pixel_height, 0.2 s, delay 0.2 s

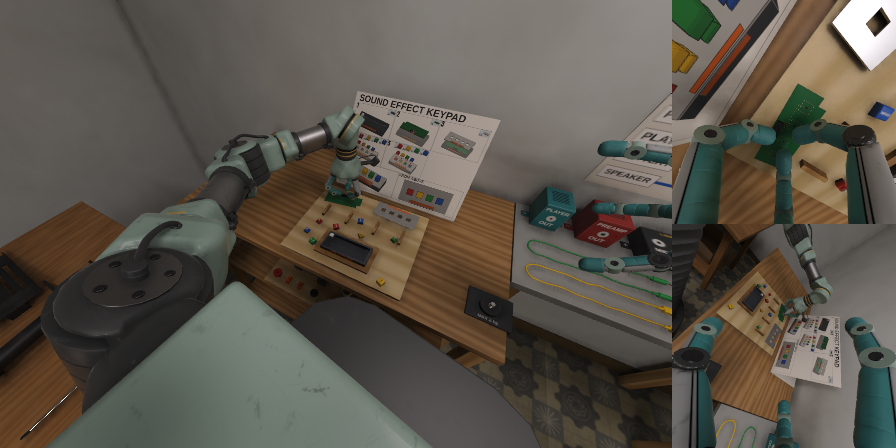R 358 229 220, -66 49 57, 42 -40 82, 142, tips 0 -82 147, 71 41 147, -71 41 147. L 30 538 587, 1 100 1, 64 -1 -77, 21, tips 0 19 132, 16 -10 132, -16 -10 132. Base. Camera 570, 0 76 65, 100 0 0

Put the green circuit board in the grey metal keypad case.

R603207341 L344193023501498501501t500500500i500500500m500500500 B500500500
